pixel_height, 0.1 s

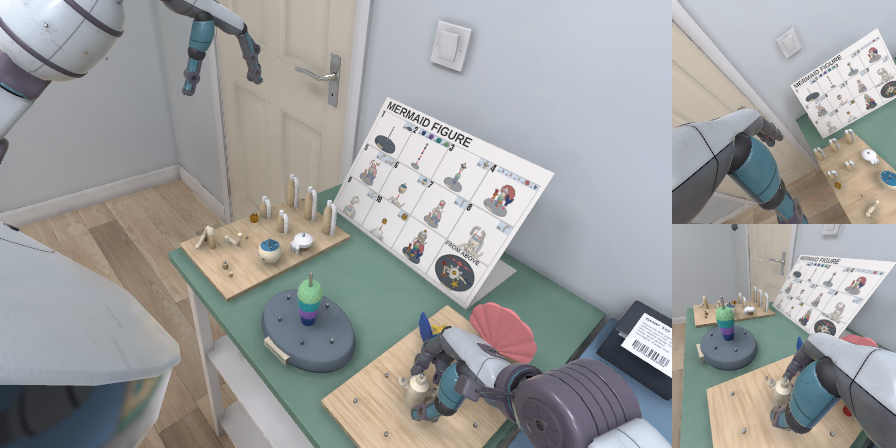R 172 562 348, -40 91 8, 13 -2 99, 28, tips 22 24 153, 22 91 154, 9 54 93. L -196 280 807, 0 100 0, -74 0 -67, 119, tips 21 14 152, 30 -130 154, 6 -130 154. Camera 609, 5 60 80, 100 -8 0

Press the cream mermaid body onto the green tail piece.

R419390041500500500499t500502500i500497500m500500500
